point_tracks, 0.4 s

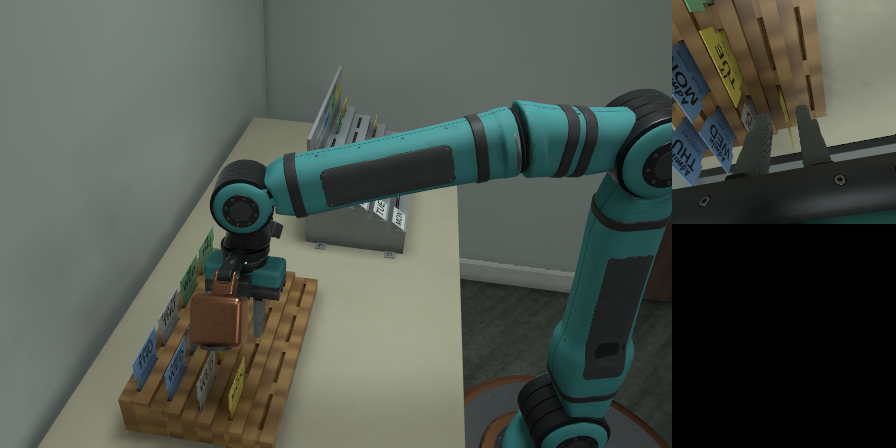R -138 159 891, -6 88 48, 99 12 -11, 24. Base. Camera 812, 4 -82 -58
0: (244.8, 259.8, 0.833)
1: (232.3, 323.2, 0.893)
2: (260.1, 327.3, 0.888)
base: (0.000, 0.000, 0.000)

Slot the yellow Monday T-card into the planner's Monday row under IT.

0: (230.3, 294.7, 0.810)
1: (218.1, 357.9, 0.868)
2: (246.6, 362.3, 0.864)
